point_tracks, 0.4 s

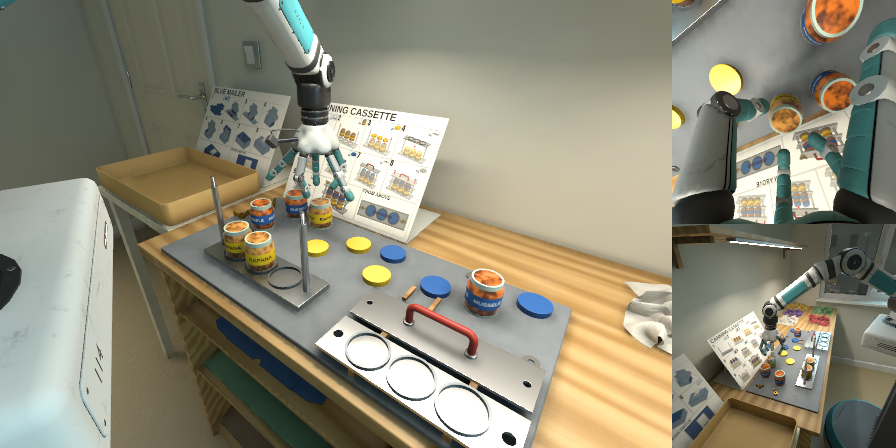R -46 -89 811, 0 88 48, 52 -41 75, 65, tips 0 -40 146, 113 -37 129, 24 33 146, -24 33 147, -111 -36 131. Base. Camera 1252, -1 -88 -48
0: (314.4, 135.0, 0.753)
1: (305.3, 191.6, 0.779)
2: (325.5, 179.9, 0.842)
3: (0.000, -0.040, 0.146)
4: (0.113, -0.037, 0.129)
5: (0.024, 0.033, 0.146)
6: (-0.024, 0.033, 0.147)
7: (-0.111, -0.036, 0.131)
base: (0.000, 0.000, 0.000)

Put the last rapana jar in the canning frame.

0: (317.8, 135.4, 0.759)
1: (309.0, 191.6, 0.786)
2: (328.9, 179.6, 0.849)
3: (0.000, -0.041, 0.146)
4: (0.113, -0.036, 0.129)
6: (-0.024, 0.033, 0.146)
7: (-0.113, -0.037, 0.129)
